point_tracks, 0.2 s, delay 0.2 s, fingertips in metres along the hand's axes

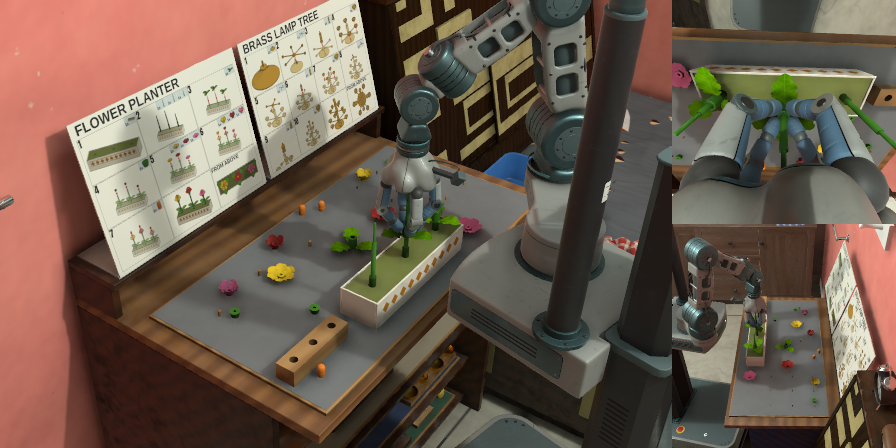R 137 -2 1667, -1 82 57, -98 10 -16, 15, tips 0 -17 158, 17 0 157, 0 17 157, -18 0 157. Camera 1089, 1 -82 -57
0: (410.3, 168.1, 1.599)
1: (415.3, 221.2, 1.669)
2: (397.6, 222.9, 1.664)
3 thumb: (0.000, -0.017, 0.158)
4 index: (0.017, 0.000, 0.157)
5 middle: (0.000, 0.017, 0.157)
6 ring: (-0.018, 0.000, 0.157)

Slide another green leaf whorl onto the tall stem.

0: (411.0, 157.9, 1.586)
1: (418.2, 211.6, 1.658)
2: (396.0, 213.8, 1.651)
3 thumb: (0.000, -0.021, 0.158)
4 index: (0.021, 0.000, 0.157)
5 middle: (0.000, 0.021, 0.157)
6 ring: (-0.022, 0.000, 0.157)
